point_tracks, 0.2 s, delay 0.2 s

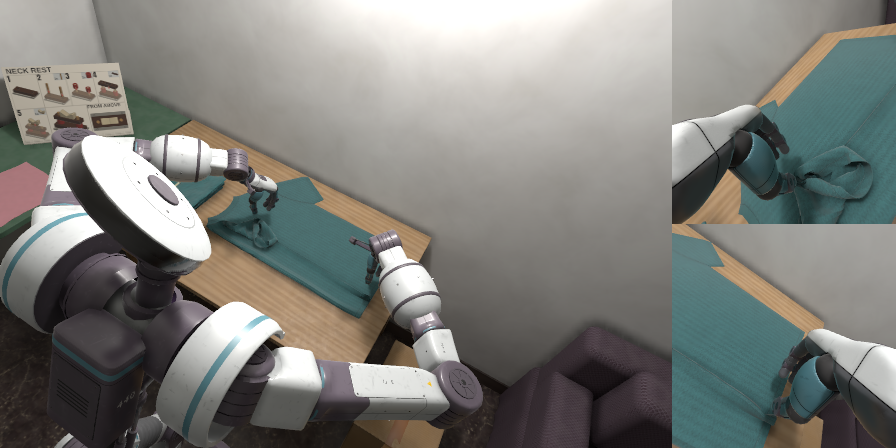R 124 174 1463, -24 77 59, 44 -45 78, 36, tips 21 30 153, 30 86 155, 6 86 155. L -278 -61 1587, -23 70 67, -74 32 -59, 36, tips 21 -30 153, 30 -86 154, 6 -86 154. Base. Camera 2027, 15 -68 -72
0: (381.6, 247.8, 1.392)
1: (368.0, 277.9, 1.441)
2: (374.0, 269.1, 1.484)
3: (0.021, 0.030, 0.153)
4: (0.030, 0.086, 0.155)
5: (0.006, 0.086, 0.155)
10: (264.6, 182.2, 1.506)
11: (254.5, 209.0, 1.571)
12: (266.9, 204.6, 1.603)
13: (0.021, -0.030, 0.153)
14: (0.030, -0.086, 0.154)
15: (0.006, -0.086, 0.154)
base: (0.000, 0.000, 0.000)

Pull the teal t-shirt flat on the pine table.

0: (381.6, 247.8, 1.392)
1: (367.9, 277.9, 1.441)
2: (373.9, 269.1, 1.484)
4: (0.030, 0.086, 0.154)
10: (259.7, 189.5, 1.485)
11: (250.2, 214.4, 1.559)
12: (264.8, 212.1, 1.581)
